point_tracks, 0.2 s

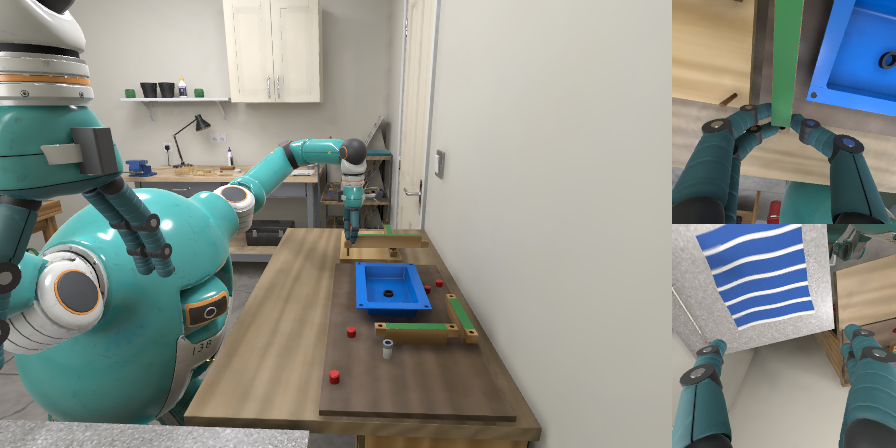R -198 59 291, 1 95 30, 25 -29 92, 126, tips 0 -75 146, 12 74 147, -12 74 147. L 46 35 1017, 1 95 30, 9 30 -95, 12, tips 0 14 144, 12 -17 146, -12 -13 146. Base. Camera 454, 0 -95 -30
0: (52.0, 143.9, 0.255)
1: (-16.0, 353.0, 0.224)
2: (152.9, 260.8, 0.358)
3: (0.000, -0.075, 0.146)
4: (0.012, 0.074, 0.147)
5: (-0.012, 0.074, 0.147)
10: (351.9, 193.8, 0.981)
11: (352.3, 237.5, 1.001)
12: (350.8, 233.8, 1.032)
13: (0.000, 0.014, 0.144)
14: (0.012, -0.017, 0.146)
15: (-0.012, -0.013, 0.146)
base: (0.000, 0.000, 0.000)

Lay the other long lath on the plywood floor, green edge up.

0: (52.5, 144.1, 0.255)
1: (-15.4, 353.1, 0.224)
2: (153.2, 260.9, 0.359)
10: (352.9, 189.6, 0.989)
11: (353.2, 232.4, 1.016)
12: (351.2, 230.1, 1.035)
13: (0.000, -0.005, 0.135)
14: (0.012, 0.002, 0.138)
15: (-0.012, 0.001, 0.139)
